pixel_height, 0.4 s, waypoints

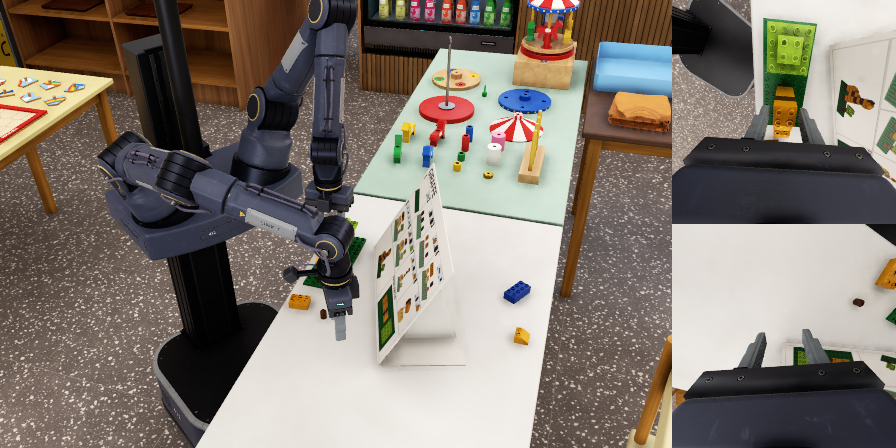R -42 983 1016, 0 100 0, -17 0 99, 52. L -58 996 1376, 0 100 0, 94 0 -35, 42. Base. Camera 1118, -3 58 81, 100 5 0

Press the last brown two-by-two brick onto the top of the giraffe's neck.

R337323135 L342210152500500500510 B500500500
